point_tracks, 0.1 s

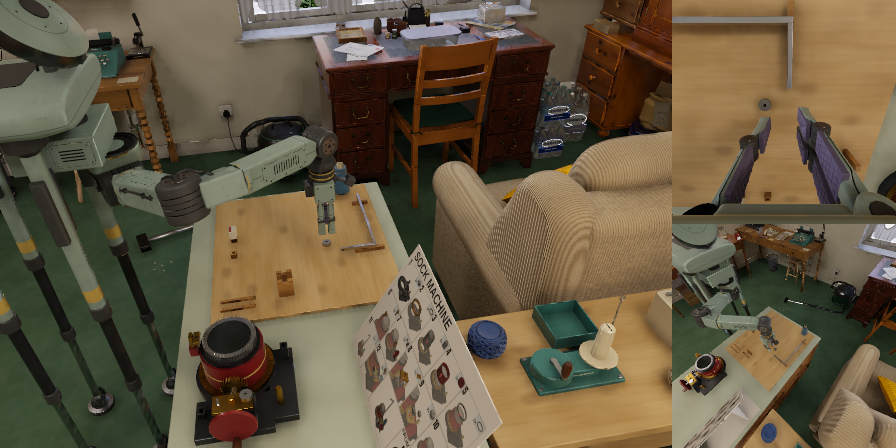R -28 -2 1406, 5 81 59, 15 58 -80, 34. Base. Camera 942, -5 -81 -59
0: (321.7, 184.8, 1.336)
1: (323.3, 216.7, 1.428)
2: (326.0, 228.1, 1.385)
base: (0.000, 0.000, 0.000)

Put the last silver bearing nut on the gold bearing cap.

0: (321.7, 189.1, 1.371)
1: (323.3, 220.0, 1.463)
2: (325.9, 231.2, 1.420)
